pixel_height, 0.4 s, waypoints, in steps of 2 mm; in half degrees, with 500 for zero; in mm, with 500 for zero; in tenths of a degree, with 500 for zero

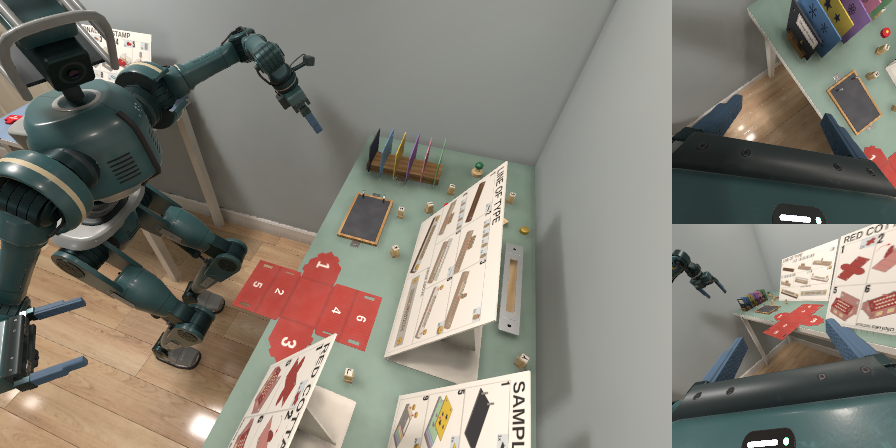R -461 595 300, 90 7 43, 42 6 -90, 110. L -78 561 946, 43 89 17, 37 -1 -93, 110. Base. Camera 1551, -1 73 68, 100 1 0

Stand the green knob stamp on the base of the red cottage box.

R076331478 L310117495500500500500 B507506483
